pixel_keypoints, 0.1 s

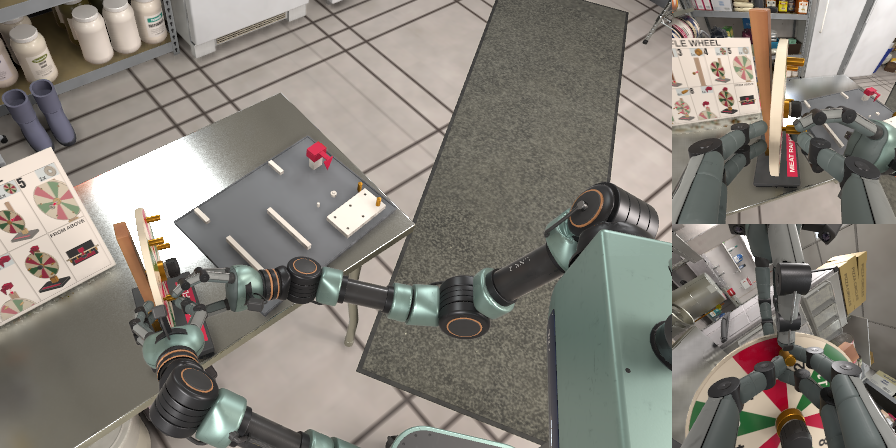R -274 127 959, -89 8 -45, 11 -93 -36, 0, tips 0 -5 143, 12 14 148, -12 -1 143. L -285 143 922, -36 -39 85, 93 -27 27, 32, tips 0 23 145, 12 -26 147, -12 -26 147. Base. Camera 1127, 8 -58 -81

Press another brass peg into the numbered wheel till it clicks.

R409593500344614500344599500t500518490i500478490m500492496 L341687500355614503311635497t500512500i500490499m500490499
